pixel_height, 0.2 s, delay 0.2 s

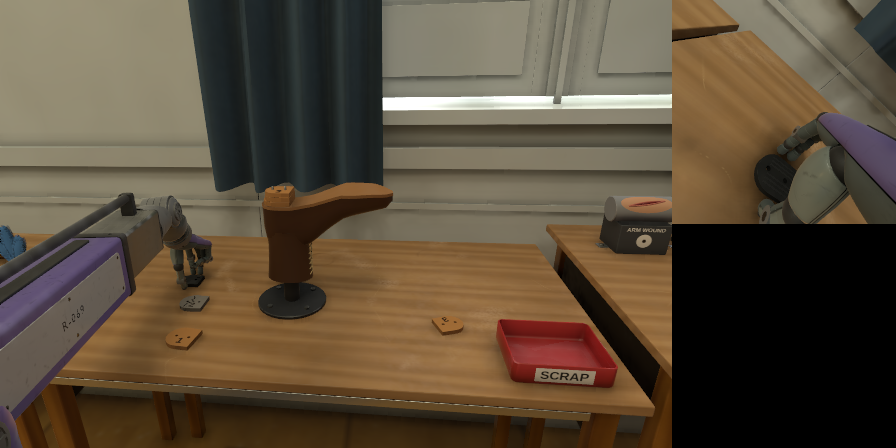R -360 496 959, 0 100 0, 12 0 99, 56, tips 15 11 122, 23 82 123, 6 83 123, -8 32 78, -18 32 71. Camera 513, -1 36 93, 100 2 0

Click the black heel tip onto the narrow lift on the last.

R190277014500500500489t500504500i500492500m500492500r500500500l500500501
